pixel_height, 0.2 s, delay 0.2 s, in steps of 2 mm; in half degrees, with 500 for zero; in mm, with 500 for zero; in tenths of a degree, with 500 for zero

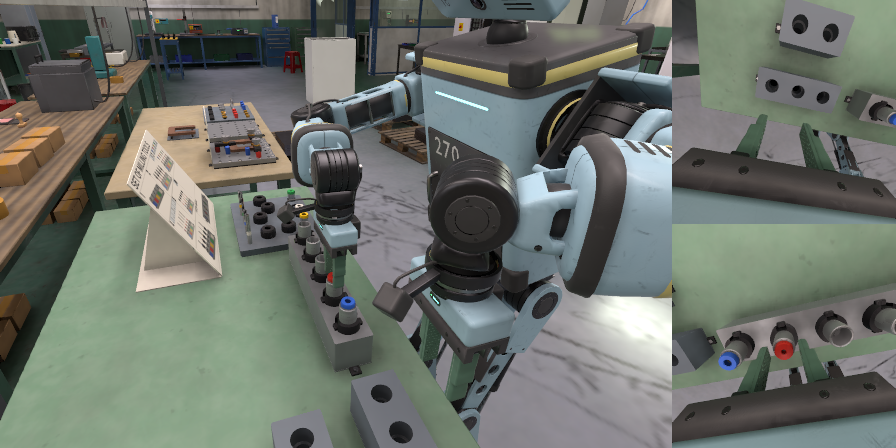R -1 441 607, 0 100 0, -32 0 95, 40. L 122 355 309, 0 100 0, -31 0 95, 46. Base. Camera 1413, 0 48 88, 100 -1 0

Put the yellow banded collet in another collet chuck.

R331256498500500500503 L441368529500500500500 B500500500
